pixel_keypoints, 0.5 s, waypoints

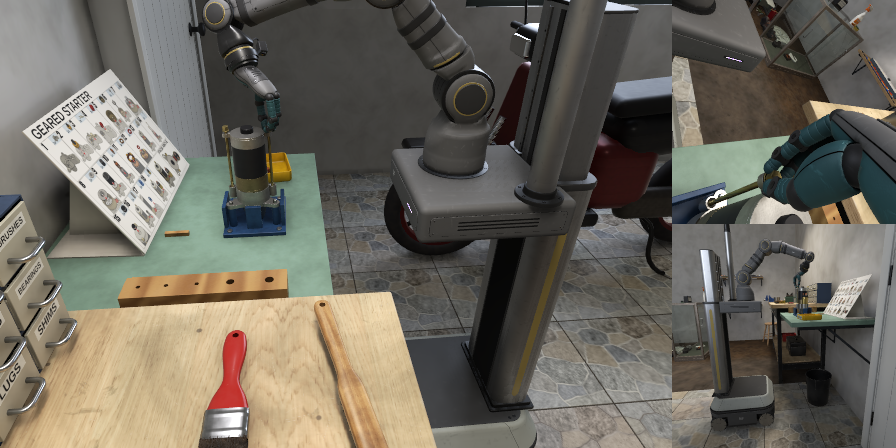R -137 -196 949, -1 85 53, 66 40 -63, 2, tips 12 33 104, 20 47 105, 5 47 105. Base. Camera 1379, 0 -85 -53

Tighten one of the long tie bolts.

R427260499434350498429353500t503516494i498493497m500493497 B500500500
